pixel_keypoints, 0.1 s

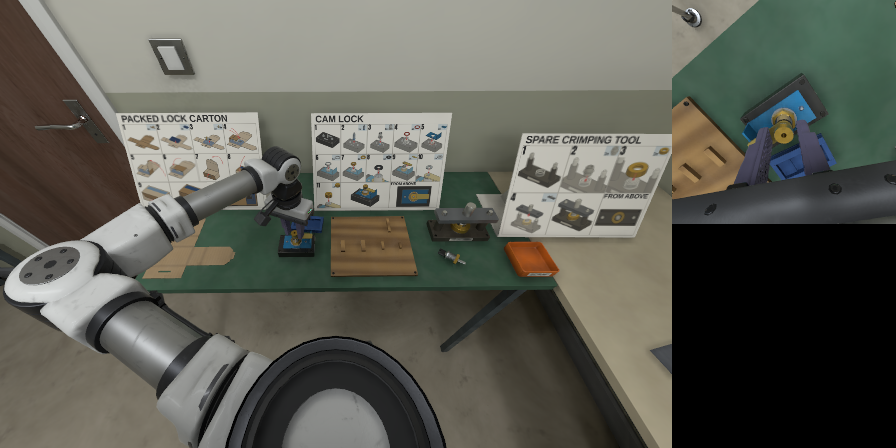R -115 22 706, 0 65 76, -93 -28 23, 29. Base. Head 0 50. Camera 633, 0 -64 -77

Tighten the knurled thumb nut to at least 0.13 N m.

R452464500467515499449506501 B500500500
